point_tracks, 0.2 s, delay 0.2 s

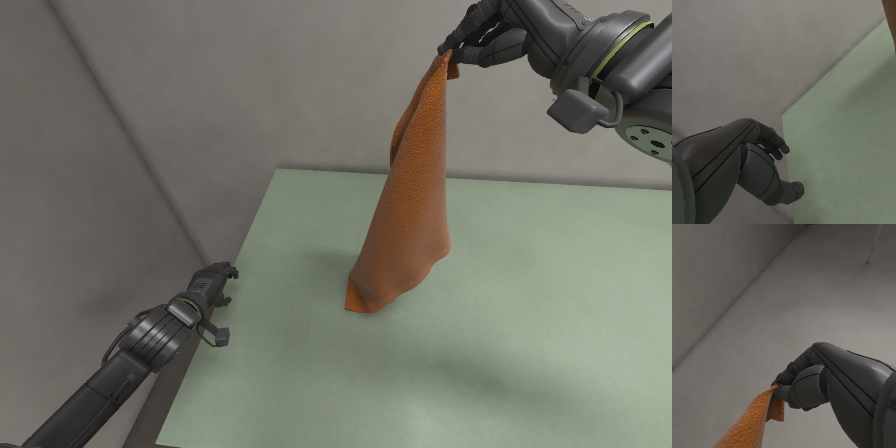R 129 -192 295, -52 -11 84, -17 -96 -24, 0, tips 13 36 104, 19 43 106, 4 42 106, -11 38 102, -23 40 92. L -233 140 587, 4 35 94, -9 94 -34, 38, tips 12 -14 104, 18 -65 105, 3 -65 105, -10 -65 102, -23 -67 92. Base. Head 6 46. Camera 1382, 0 -70 -72
0: (597.9, -20.8, 0.194)
1: (451.7, 60.3, 0.298)
2: (450.5, 40.3, 0.293)
3: (0.013, 0.036, 0.104)
4: (0.019, 0.043, 0.106)
5: (0.004, 0.042, 0.106)
6: (-0.011, 0.038, 0.102)
7: (-0.023, 0.040, 0.092)
10: (201.6, 278.3, 0.474)
11: (226.3, 300.2, 0.577)
12: (232.3, 273.4, 0.597)
13: (0.012, -0.014, 0.104)
14: (0.018, -0.065, 0.105)
15: (0.003, -0.065, 0.105)
16: (-0.010, -0.065, 0.102)
17: (-0.023, -0.067, 0.092)
base: (0.000, 0.000, 0.000)
head: (0.099, 0.798)

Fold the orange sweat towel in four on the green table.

0: (607.6, -45.1, 0.195)
1: (451.8, 52.3, 0.291)
2: (448.0, 32.4, 0.286)
3: (0.018, 0.073, 0.080)
4: (0.015, 0.019, 0.093)
5: (0.004, 0.030, 0.099)
10: (201.6, 278.3, 0.474)
11: (226.3, 300.2, 0.577)
12: (232.2, 273.4, 0.597)
13: (0.013, -0.014, 0.104)
head: (0.101, 0.798)
